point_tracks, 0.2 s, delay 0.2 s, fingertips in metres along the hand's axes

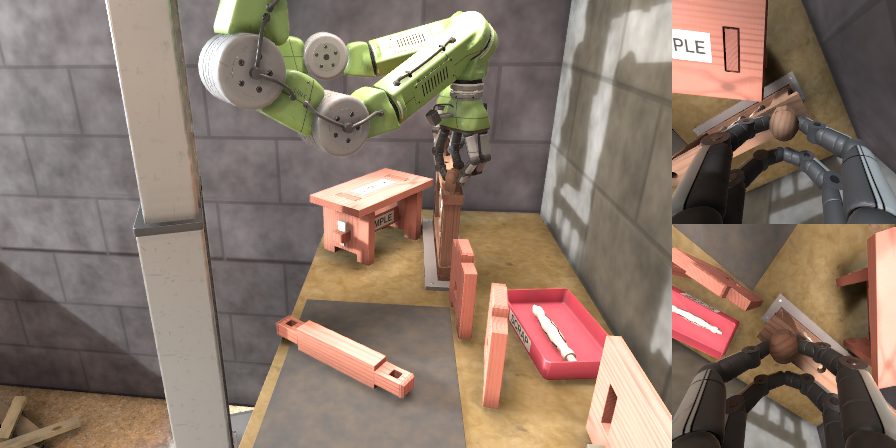R 246 -98 1005, 2 92 39, -54 -32 78, 24, tips 19 -20 145, 18 20 146, -18 4 140, -18 -5 140. L 282 -193 1233, 2 92 38, 62 -31 72, 24, tips 19 20 145, 18 -20 146, -18 -4 140, -18 5 140. Base. Camera 534, -2 -92 -39
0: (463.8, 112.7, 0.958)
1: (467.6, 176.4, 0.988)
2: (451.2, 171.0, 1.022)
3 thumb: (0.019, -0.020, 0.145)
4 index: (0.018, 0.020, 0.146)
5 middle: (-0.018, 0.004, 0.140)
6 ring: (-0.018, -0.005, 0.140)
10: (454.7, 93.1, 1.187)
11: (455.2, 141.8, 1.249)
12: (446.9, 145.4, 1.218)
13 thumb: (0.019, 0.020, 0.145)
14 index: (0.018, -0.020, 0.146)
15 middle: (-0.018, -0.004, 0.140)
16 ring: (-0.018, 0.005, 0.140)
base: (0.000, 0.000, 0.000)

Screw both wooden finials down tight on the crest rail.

0: (467.2, 113.5, 0.944)
1: (461.0, 177.6, 0.977)
2: (463.0, 173.3, 1.003)
3 thumb: (0.018, 0.020, 0.120)
4 index: (0.018, -0.033, 0.105)
5 middle: (-0.018, -0.032, 0.109)
6 ring: (-0.018, 0.032, 0.111)
10: (449.5, 93.1, 1.180)
11: (452.1, 143.8, 1.226)
12: (439.9, 143.9, 1.227)
13 thumb: (0.019, -0.021, 0.120)
14 index: (0.018, 0.033, 0.105)
15 middle: (-0.018, 0.032, 0.110)
16 ring: (-0.018, -0.031, 0.110)
